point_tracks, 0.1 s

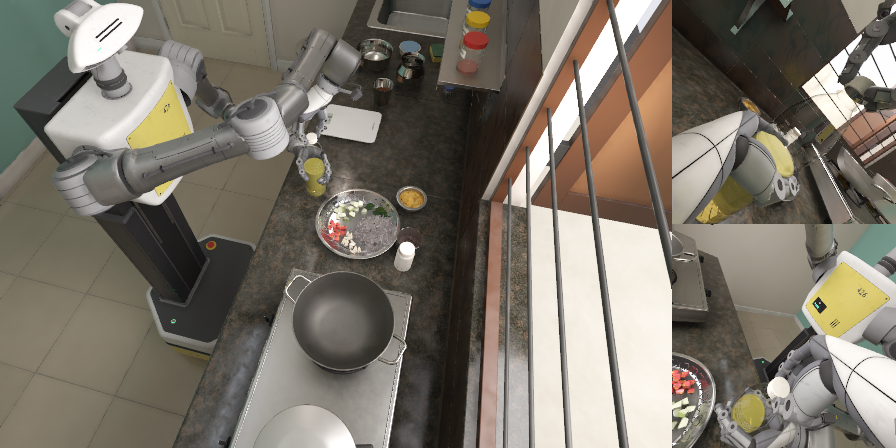R -72 -255 1179, -1 56 83, -90 36 -25, 20, tips 16 32 133, 26 71 136, 6 66 134, -11 47 60. L -71 -147 1280, 2 88 -47, -100 1 -2, 38, tips 15 -29 132, 26 -97 138, 7 -69 136, -12 -79 131. Camera 1094, 1 -56 -83
0: (308.4, 101.7, 1.079)
1: (316.5, 132.9, 1.184)
2: (303.8, 137.1, 1.174)
3: (0.016, 0.032, 0.133)
4: (0.026, 0.071, 0.136)
5: (0.006, 0.066, 0.134)
6: (-0.011, 0.047, 0.060)
10: (312.8, 146.1, 1.337)
11: (303.1, 176.3, 1.279)
12: (321.7, 176.2, 1.280)
13: (0.015, -0.029, 0.132)
14: (0.026, -0.097, 0.138)
15: (0.007, -0.069, 0.136)
16: (-0.012, -0.079, 0.131)

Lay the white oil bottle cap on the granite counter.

0: (308.3, 101.4, 1.079)
1: (314.4, 133.3, 1.181)
2: (306.4, 136.2, 1.175)
3: (0.017, 0.061, 0.122)
4: (0.022, 0.049, 0.128)
5: (0.006, 0.057, 0.131)
6: (-0.011, 0.046, 0.060)
10: (312.8, 146.3, 1.340)
11: (305.4, 176.4, 1.283)
12: (319.3, 176.3, 1.284)
13: (0.017, -0.051, 0.126)
14: (0.025, -0.091, 0.138)
15: (0.006, -0.061, 0.134)
16: (-0.012, -0.083, 0.131)
